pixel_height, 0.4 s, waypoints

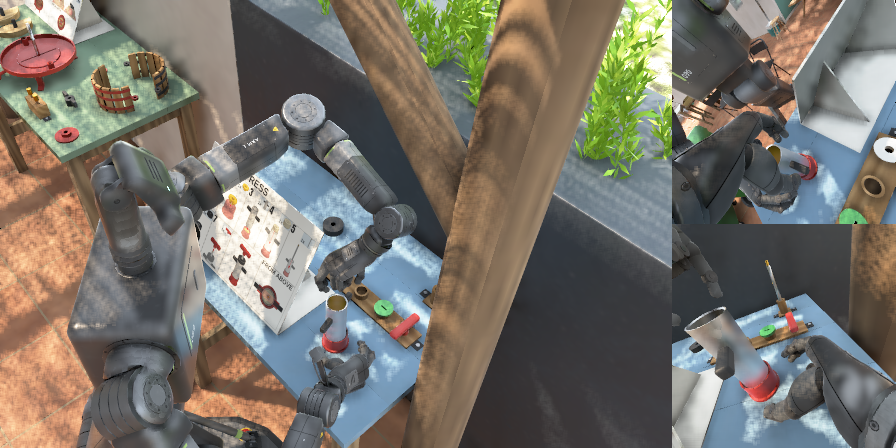R 42 1313 803, -24 58 78, 96 1 28, 79, tips 15 0 125, 23 94 126, 6 94 126, -10 41 65, -22 40 59. L 37 1173 899, 0 100 -1, 98 1 22, 58, tips 15 -10 124, 24 -83 126, 7 -84 125, -10 -41 66, -21 -39 59. Base. Camera 1352, 2 74 68, 100 -2 0

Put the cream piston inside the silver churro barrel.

R341350039500500500499t500499500i500500500m500500500r500499501l500500500 L348265158500441500501t500500500i500500499m500500500r500500500l500500500 B500500500
